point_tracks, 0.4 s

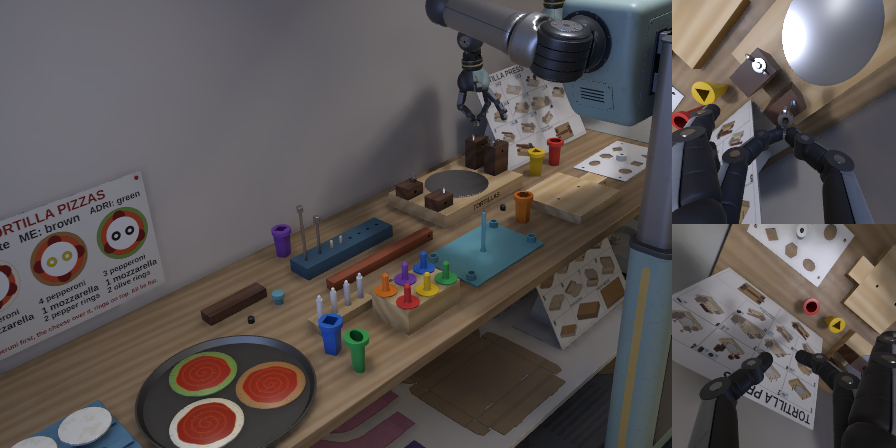R 653 -512 2189, 8 88 47, -15 48 -87, 25, tips 0 -22 144, 23 101 131, 0 21 146, -23 98 133. L 413 -318 2128, 15 87 47, -99 10 12, 0, tips 0 9 144, 23 -78 145, 0 -6 146, -23 -87 141. Base. Camera 949, -8 -88 -47
0: (552.1, 14.7, 2.132)
1: (548.8, 52.7, 2.208)
2: (550.5, 56.8, 2.169)
3: (0.000, -0.022, 0.144)
4: (0.023, 0.101, 0.131)
5: (0.000, 0.021, 0.146)
6: (-0.023, 0.098, 0.133)
10: (472.1, 76.1, 2.072)
11: (471.2, 115.8, 2.130)
12: (478.0, 114.9, 2.127)
13: (0.000, 0.009, 0.144)
14: (0.023, -0.078, 0.145)
15: (0.000, -0.006, 0.146)
16: (-0.023, -0.087, 0.141)
base: (0.000, 0.000, 0.000)

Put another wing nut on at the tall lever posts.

0: (551.8, 14.7, 2.132)
1: (548.6, 52.7, 2.208)
2: (550.2, 56.8, 2.168)
3: (0.000, -0.022, 0.145)
4: (0.023, 0.104, 0.129)
6: (-0.023, 0.102, 0.129)
10: (473.1, 79.4, 2.079)
11: (472.1, 118.8, 2.136)
12: (478.9, 117.9, 2.134)
13: (0.000, -0.003, 0.138)
15: (0.000, 0.014, 0.135)
16: (-0.023, -0.089, 0.140)
